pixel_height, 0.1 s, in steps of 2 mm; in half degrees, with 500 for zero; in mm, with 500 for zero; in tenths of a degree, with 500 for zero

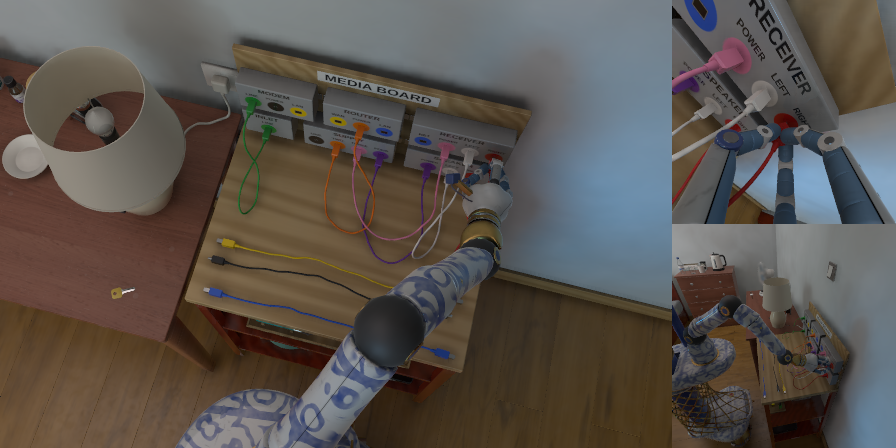R 306 1293 571, 24 43 87, 91 -42 -5, 5, tips 0 -13 146, 4 2 142, -11 9 146. Base. Camera 2248, 0 94 33, 100 0 0

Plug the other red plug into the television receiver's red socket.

R491165477500500500495t500513493i496498498m515486489 B500500500
